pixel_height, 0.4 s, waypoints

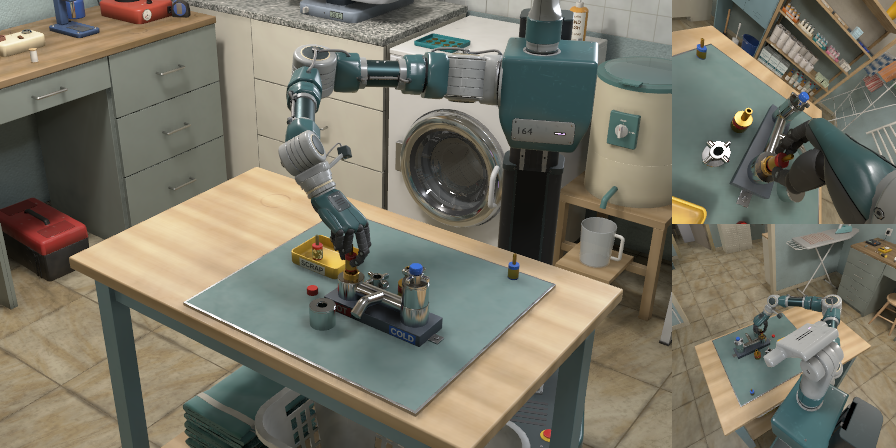R 15 880 1531, 1 100 0, 74 -1 -67, 16, tips 15 32 125, 24 63 126, 6 63 125, -10 43 56, -22 41 51. Base. Camera 1001, -1 47 88, 100 1 0

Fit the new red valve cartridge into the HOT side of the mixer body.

R349260110500500500485t501511497i499493498m500495498r500500500l501500500 B500500500
